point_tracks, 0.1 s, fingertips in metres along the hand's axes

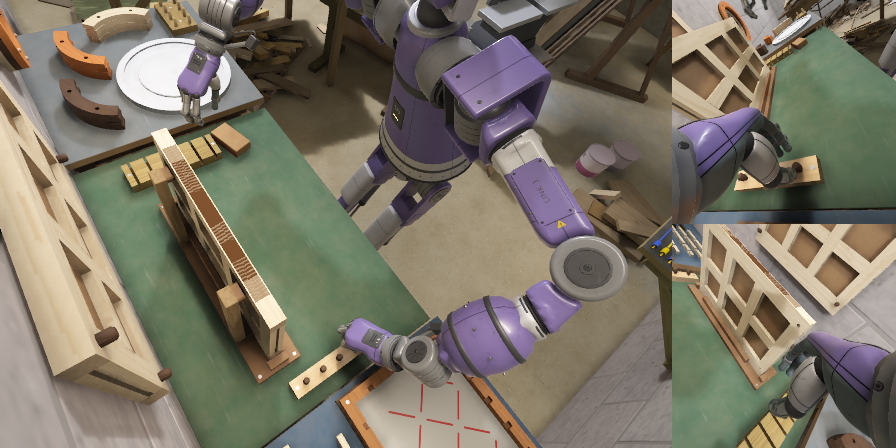R -307 -264 889, -15 50 85, -49 71 -50, 44, tips 15 17 124, 24 76 125, 7 76 125, -10 40 66. L 51 267 847, -16 49 86, 81 56 -17, 24, tips 15 -27 124, 24 -66 125, 6 -67 125, -10 -40 66. Base. Camera 927, 15 -50 -85
0: (197.0, 68.1, 0.787)
1: (214.1, 103.7, 0.906)
2: (196.1, 119.1, 0.873)
3 thumb: (0.015, 0.017, 0.124)
4 index: (0.024, 0.076, 0.125)
5 middle: (0.007, 0.076, 0.125)
6 ring: (-0.010, 0.040, 0.066)
10: (370.3, 328.1, 0.744)
11: (365.6, 347.8, 0.843)
12: (349.5, 335.7, 0.850)
13 thumb: (0.015, -0.027, 0.124)
14 index: (0.024, -0.066, 0.125)
15 middle: (0.006, -0.067, 0.125)
16 ring: (-0.010, -0.040, 0.066)
base: (0.000, 0.000, 0.000)

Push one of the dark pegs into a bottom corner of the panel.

0: (197.1, 68.3, 0.787)
1: (214.2, 103.8, 0.906)
2: (196.1, 119.3, 0.874)
4 index: (0.024, 0.077, 0.125)
6 ring: (-0.010, 0.041, 0.065)
10: (370.1, 328.3, 0.746)
11: (365.4, 347.9, 0.844)
12: (349.4, 336.0, 0.852)
14 index: (0.023, -0.067, 0.125)
